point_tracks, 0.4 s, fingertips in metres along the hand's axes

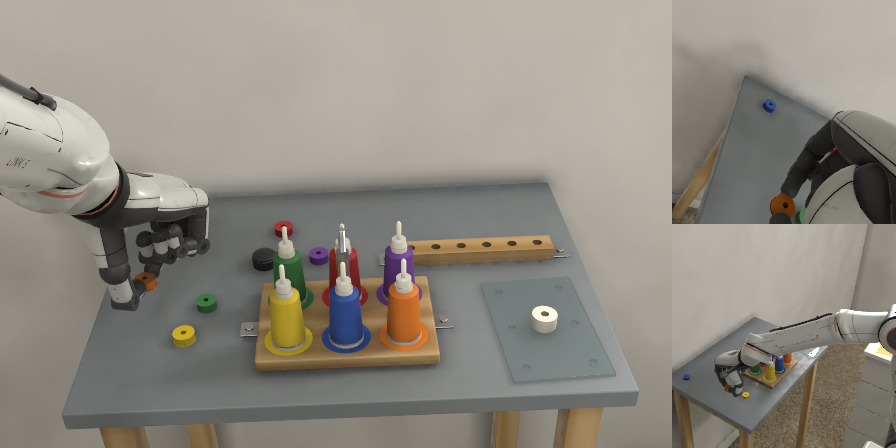R -217 74 961, 5 82 57, 28 -56 78, 6, tips 25 46 154, 25 85 156, 9 61 94, -14 58 83, -30 58 75. Camera 627, -5 -83 -55
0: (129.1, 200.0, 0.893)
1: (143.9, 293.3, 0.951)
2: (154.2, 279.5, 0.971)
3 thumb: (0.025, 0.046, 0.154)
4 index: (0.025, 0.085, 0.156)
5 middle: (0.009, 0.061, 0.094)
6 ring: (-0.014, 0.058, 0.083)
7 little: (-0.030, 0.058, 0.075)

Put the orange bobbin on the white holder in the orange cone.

0: (189.2, 160.9, 0.846)
1: (202.0, 259.9, 0.906)
2: (209.5, 249.3, 0.922)
3 thumb: (0.025, 0.052, 0.152)
4 index: (0.026, 0.080, 0.153)
5 middle: (0.009, 0.062, 0.090)
6 ring: (-0.015, 0.060, 0.080)
7 little: (-0.030, 0.059, 0.073)
